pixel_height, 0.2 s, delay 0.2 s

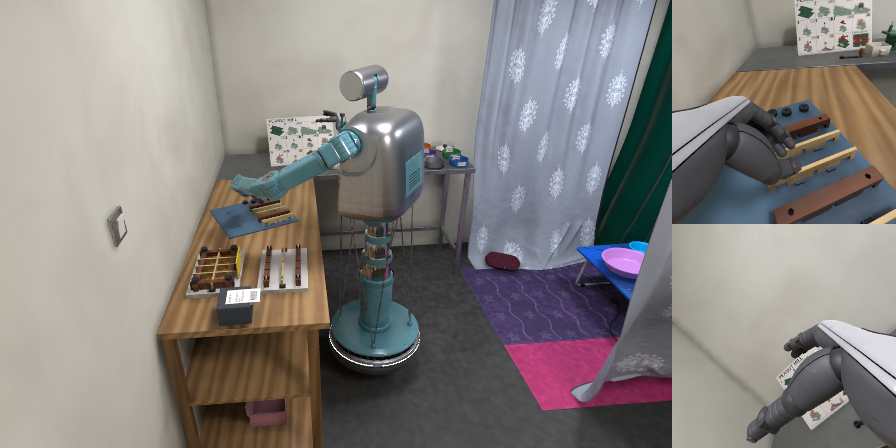R -83 618 2375, -95 -7 30, 31 -11 95, 96, tips 15 -12 123, 21 106 124, 4 106 125. L -371 925 1995, 50 82 27, 48 0 -88, 13, tips 15 -33 124, 22 -61 125, 4 -61 125. Base. Camera 1020, -1 47 88, 100 1 0

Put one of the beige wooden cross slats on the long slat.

R321116402 L265205066500500500499t500500500i499500499m500500500 B500500500
